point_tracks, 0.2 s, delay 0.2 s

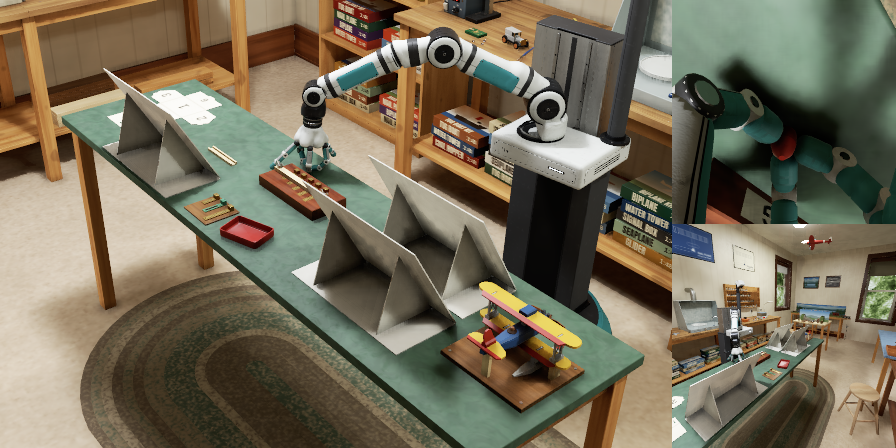R -84 -174 2904, -8 87 48, 55 44 -71, 14, tips 0 -15 132, 113 -36 129, 8 12 133, -9 12 133, -113 -37 129. Base. Camera 1395, 0 -85 -53
0: (310.8, 132.7, 2.846)
1: (305.6, 165.6, 2.916)
2: (311.2, 169.9, 2.892)
3: (0.000, -0.015, 0.132)
4: (0.113, -0.036, 0.129)
5: (0.008, 0.012, 0.133)
6: (-0.009, 0.012, 0.133)
7: (-0.113, -0.037, 0.129)
base: (0.000, 0.000, 0.000)

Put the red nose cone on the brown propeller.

0: (310.8, 132.7, 2.846)
1: (306.7, 166.5, 2.911)
2: (310.1, 169.1, 2.897)
3: (0.000, -0.006, 0.125)
4: (0.107, -0.034, 0.134)
5: (0.003, 0.003, 0.126)
6: (-0.003, 0.004, 0.125)
7: (-0.107, -0.035, 0.134)
